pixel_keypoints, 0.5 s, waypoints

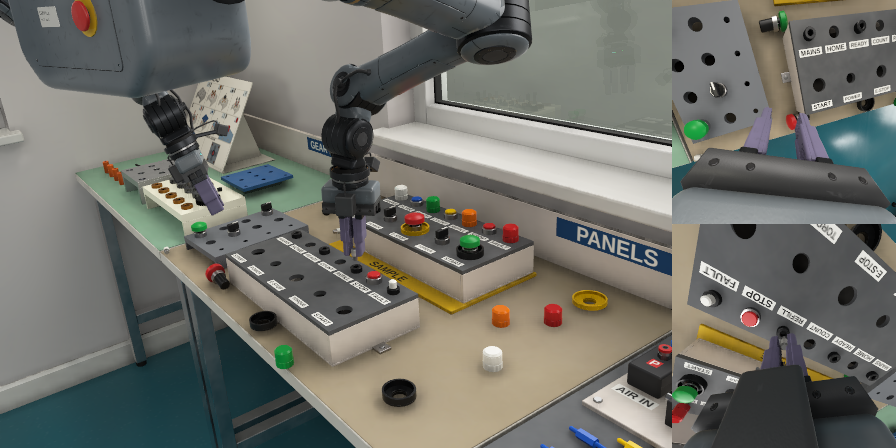R 33 42 1201, 7 92 38, -95 -5 30, 11. L -252 -38 1381, 44 86 26, 16 21 -96, 35. Base. Camera 601, -10 -92 -37

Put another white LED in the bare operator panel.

R512442501523535502512534499 L320431588335510598329501590 B500500500
